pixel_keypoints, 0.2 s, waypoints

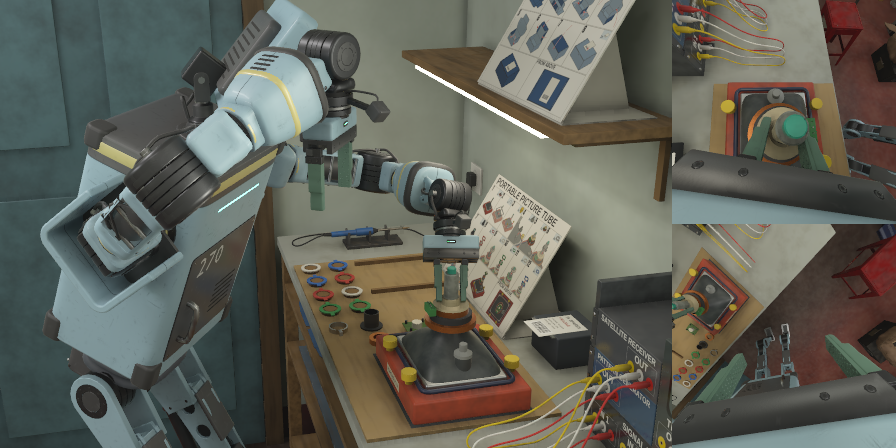R -6 -52 1312, 2 94 34, -34 33 -88, 110. L 231 144 1705, -2 96 -27, -100 -1 6, 36. Base. Camera 926, -2 -94 -34

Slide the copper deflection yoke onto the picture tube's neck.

R493335500 L612528503608614503618615504
